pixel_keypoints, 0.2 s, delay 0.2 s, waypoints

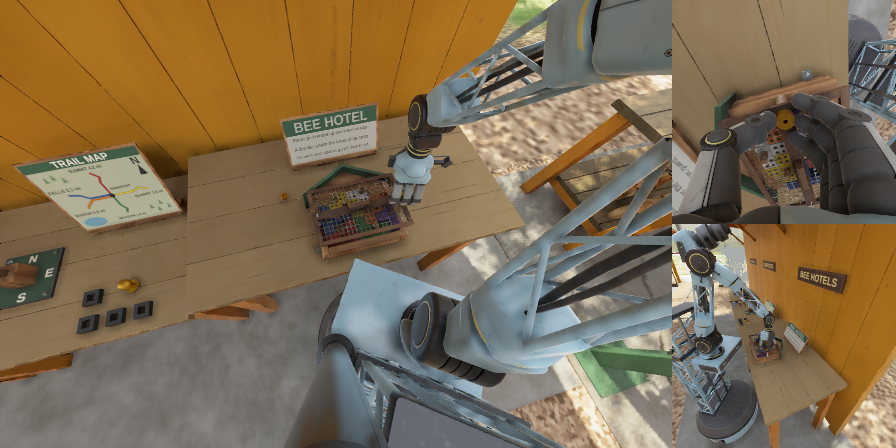R 206 -100 720, 0 48 88, -6 88 -48, 22, tips 0 -21 175, 30 18 177, 0 23 178, -30 18 177. Base. Camera 760, 0 -41 -91

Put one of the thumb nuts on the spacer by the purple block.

R575416500564448496561458508t500505499i500499500m500493499r500500500 B500500500
